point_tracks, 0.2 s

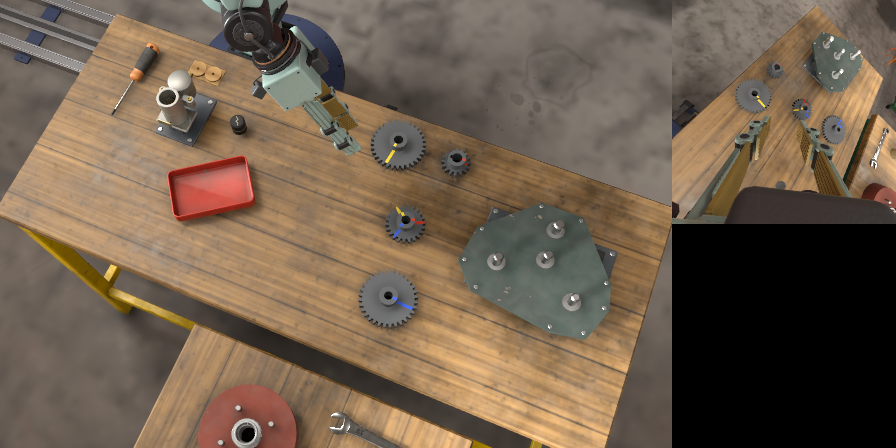R 22 -184 1572, 51 49 70, 8 79 -61, 55. Camera 1604, -5 -36 -93
0: (313.9, 94.9, 1.487)
1: (344.2, 118.1, 1.594)
2: (347.6, 144.9, 1.549)

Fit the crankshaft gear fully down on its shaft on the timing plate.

0: (333.5, 103.0, 1.516)
1: (367.4, 120.9, 1.618)
2: (370.5, 148.6, 1.575)
